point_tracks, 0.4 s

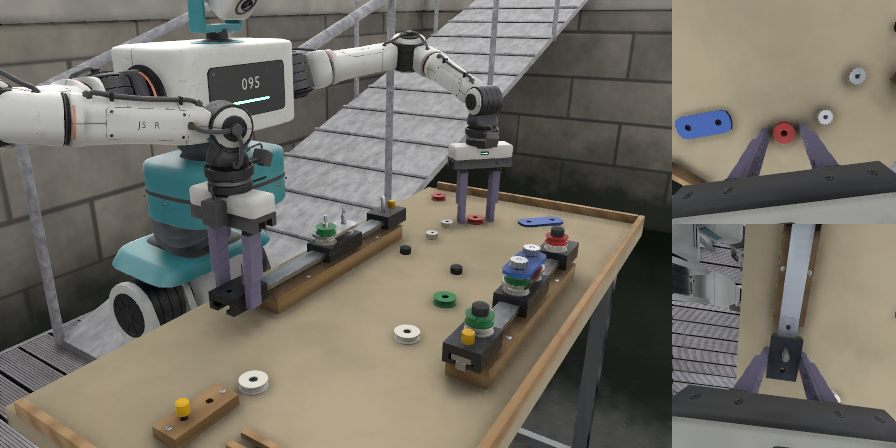R -149 106 906, 1 94 34, 81 19 -55, 52. L 313 -16 1337, 1 94 35, -99 7 -15, 56. Base. Camera 463, -1 -94 -34
0: (231.9, 218.5, 0.865)
1: (220.7, 286.8, 0.926)
2: (254.7, 299.0, 0.886)
10: (478.3, 163.8, 1.295)
11: (458.3, 216.9, 1.331)
12: (490.6, 214.6, 1.342)
base: (0.000, 0.000, 0.000)

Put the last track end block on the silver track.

0: (238.8, 215.3, 0.877)
1: (230.1, 283.7, 0.935)
2: (259.1, 293.7, 0.901)
10: (478.2, 163.6, 1.295)
11: (458.2, 216.7, 1.331)
12: (490.6, 214.5, 1.342)
